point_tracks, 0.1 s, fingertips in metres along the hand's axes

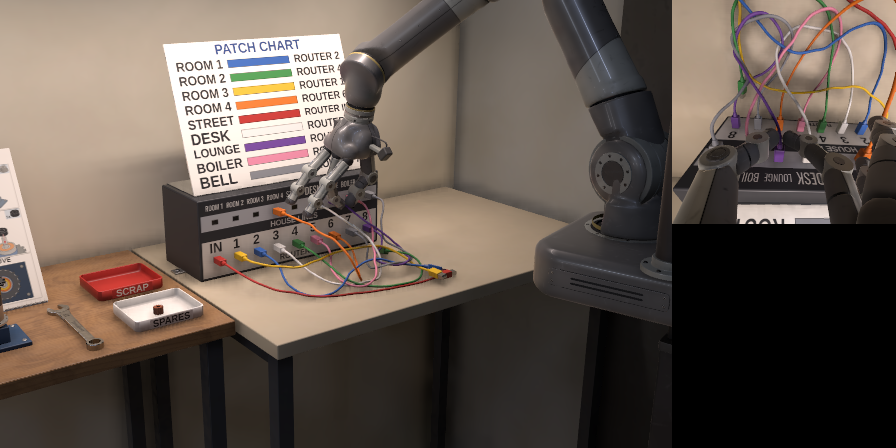R 17 -51 1768, -15 89 43, -79 15 -59, 3, tips 0 -18 175, 30 112 167, 0 8 176, -30 112 167. Base. Camera 604, 0 -96 -29
0: (352.7, 144.1, 1.717)
1: (347.6, 197.4, 1.775)
2: (338.7, 198.9, 1.761)
3 thumb: (0.000, -0.018, 0.175)
4 index: (0.030, 0.112, 0.167)
5 middle: (0.000, 0.008, 0.176)
6 ring: (-0.030, 0.112, 0.167)
base: (0.000, 0.000, 0.000)

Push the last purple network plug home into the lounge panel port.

0: (364.4, 143.2, 1.691)
1: (366.3, 197.1, 1.753)
2: (347.0, 199.2, 1.733)
3 thumb: (0.000, -0.024, 0.176)
4 index: (0.030, 0.124, 0.157)
5 middle: (0.000, 0.023, 0.178)
6 ring: (-0.030, 0.122, 0.159)
